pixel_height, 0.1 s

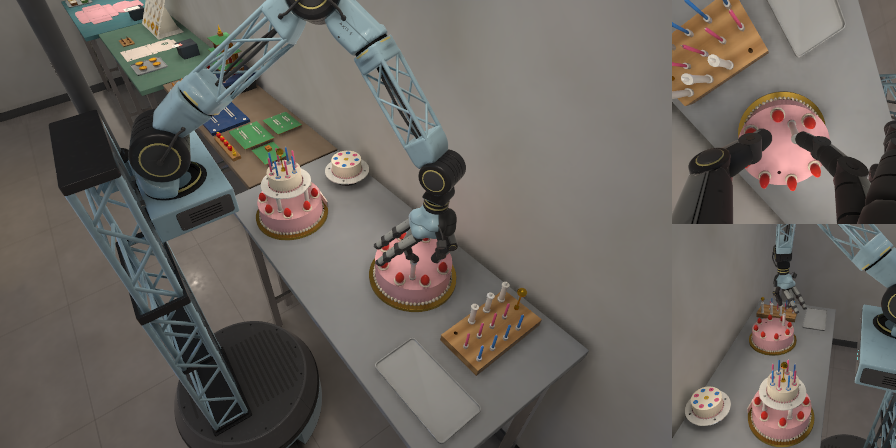R 173 880 773, -7 100 -1, -100 -7 0, 31, tips 0 -28 176, 30 124 157, 0 26 178, -30 125 157. Camera 1075, -5 69 72, 100 8 0

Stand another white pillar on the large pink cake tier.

R443265193501500501500t500500500i500499501m500501500r500499500
